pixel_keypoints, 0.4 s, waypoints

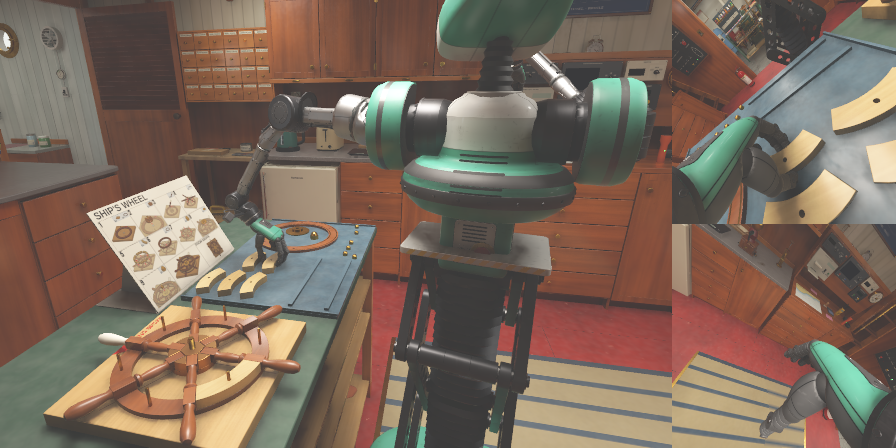R 551 -388 1314, 2 94 33, 43 -31 85, 96, tips 15 -12 123, 21 106 124, 4 106 125, -13 107 122, -28 104 102. L -204 117 1261, 2 94 33, -97 -6 22, 33, tips 15 -21 124, 24 -69 125, 7 -70 126, -10 -40 66, -22 -39 59. Base. Camera 558, -2 -94 -34

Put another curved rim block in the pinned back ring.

R669265500 L432500500431552498440554502t502480495i499507498m499509497r500500496l501500497
